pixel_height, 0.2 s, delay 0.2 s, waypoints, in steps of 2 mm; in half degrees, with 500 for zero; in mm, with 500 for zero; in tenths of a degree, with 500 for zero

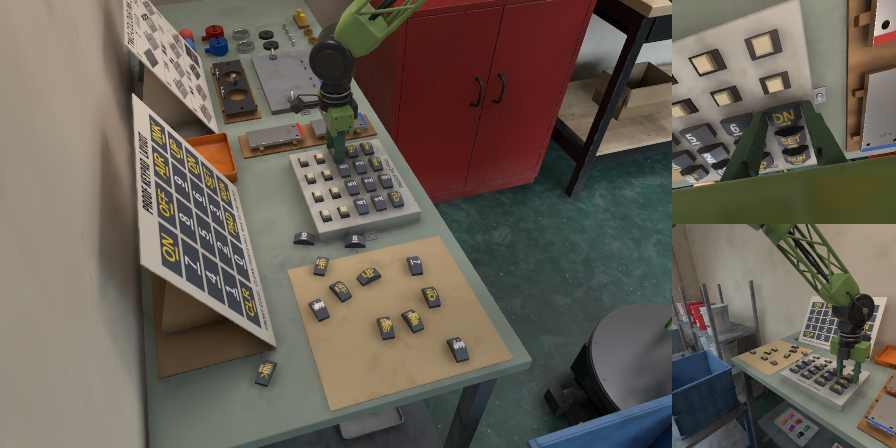R -4 725 954, 0 100 0, -28 0 96, 45. Base. Camera 1613, 0 70 71, 100 0 0

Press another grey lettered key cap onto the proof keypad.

R334152446500500500501 B500500500
